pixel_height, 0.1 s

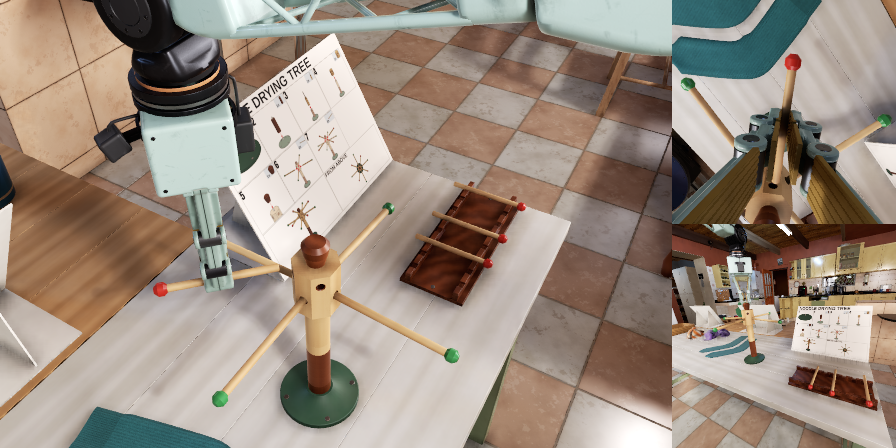R -141 555 530, 1 100 0, -25 0 97, 8. Camera 856, 0 67 74, 100 0 0

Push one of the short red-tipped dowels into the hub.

R221275288500504501492
